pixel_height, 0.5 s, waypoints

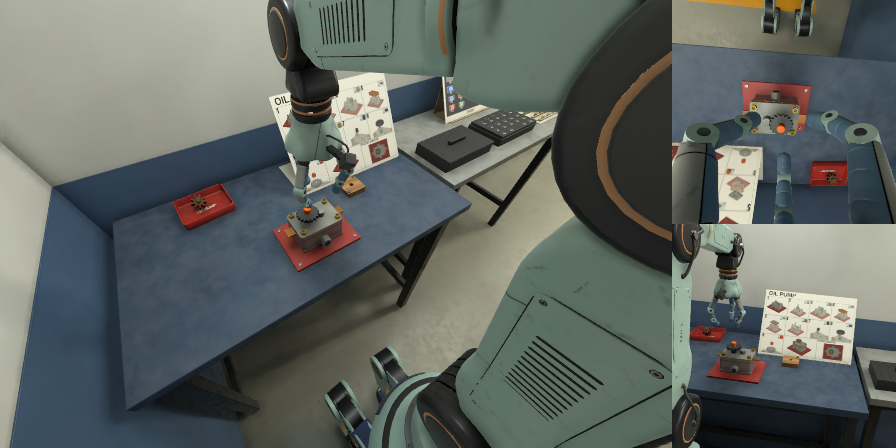R -38 323 371, -1 100 0, -99 -1 -13, 59, tips 0 -38 147, 32 19 146, -33 19 146. Camera 554, 0 76 65, 100 0 0

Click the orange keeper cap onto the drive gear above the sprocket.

R318190231499500500501t500500500i501501500m499500500
